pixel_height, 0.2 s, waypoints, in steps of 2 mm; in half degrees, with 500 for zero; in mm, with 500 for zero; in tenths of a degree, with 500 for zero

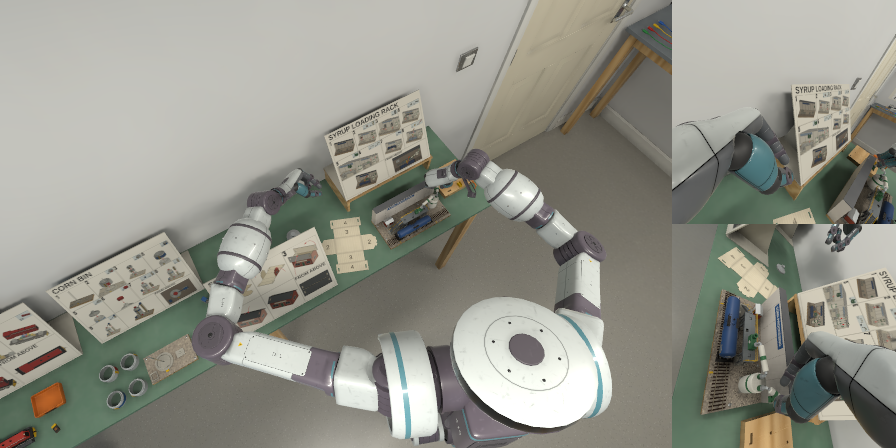R 354 1396 828, 19 94 29, -98 16 12, 7, tips 21 39 153, 23 77 155, 9 54 87. L -116 1271 749, 70 71 7, 10 0 -100, 0, tips 22 -44 153, 24 -72 155, 9 -55 93. Base. Camera 2392, -3 90 43, 100 4 0

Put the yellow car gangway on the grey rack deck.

R436181510500500500499t500500500i500500500m500499502 L316188560t500500500i500500500m500500500 B500500500
